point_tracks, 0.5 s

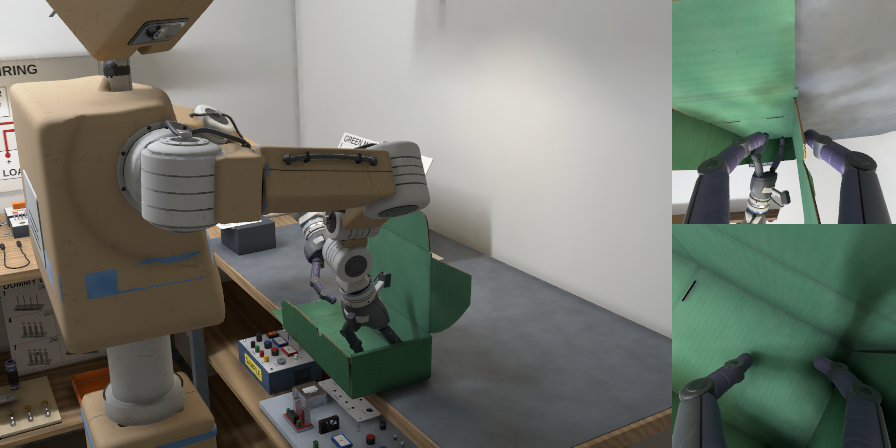R 78 241 1344, 25 80 55, 78 16 -60, 70, tips 0 -44 146, 0 43 147. L 18 144 1535, 36 80 -48, 91 -20 36, 43, tips 0 30 146, 0 -29 147. Base. Camera 659, -2 -95 -30
0: (362.6, 307.5, 1.278)
1: (357.9, 349.6, 1.370)
2: (398.6, 363.0, 1.317)
3: (0.000, -0.044, 0.146)
4: (0.000, 0.043, 0.147)
10: (323.1, 245.6, 1.592)
11: (357.5, 289.2, 1.546)
12: (329.7, 296.3, 1.523)
13: (0.000, 0.030, 0.146)
14: (0.000, -0.029, 0.147)
base: (0.000, 0.000, 0.000)

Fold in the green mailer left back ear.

0: (362.5, 310.7, 1.281)
1: (357.7, 352.3, 1.373)
2: (397.5, 365.9, 1.321)
3: (0.000, -0.045, 0.146)
4: (0.000, 0.039, 0.147)
10: (303.5, 253.5, 1.519)
11: (342.5, 299.2, 1.491)
12: (313.8, 311.2, 1.472)
14: (0.000, -0.030, 0.147)
